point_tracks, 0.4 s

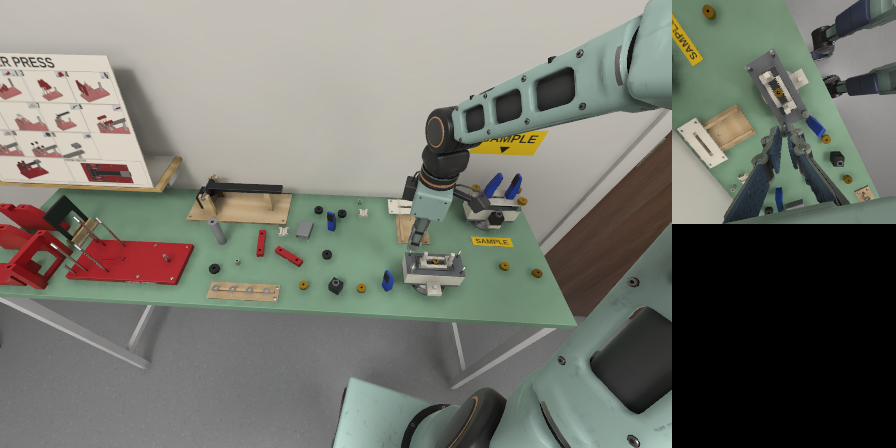R 178 37 644, 0 64 77, -31 73 -61, 11. Base. Camera 654, 0 -64 -77
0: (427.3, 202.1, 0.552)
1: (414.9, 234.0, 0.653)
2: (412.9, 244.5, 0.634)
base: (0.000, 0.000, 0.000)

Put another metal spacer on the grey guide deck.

0: (425.9, 205.8, 0.560)
1: (413.5, 238.5, 0.658)
2: (412.2, 245.2, 0.646)
